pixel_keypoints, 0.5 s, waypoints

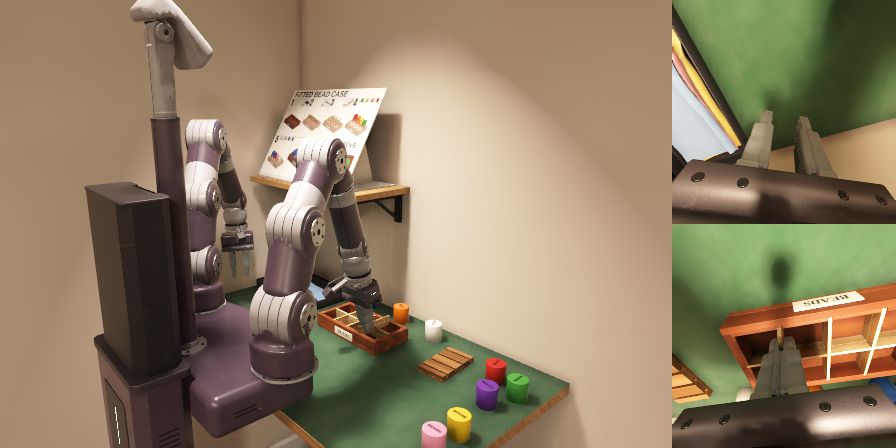R 79 258 1276, 17 92 36, -64 -17 75, 3. L -295 147 1533, 4 97 24, -99 8 -14, 27. Base. Camera 613, 0 -97 -24

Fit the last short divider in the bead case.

R522593501532654503528652499 L401513500397570500412568500
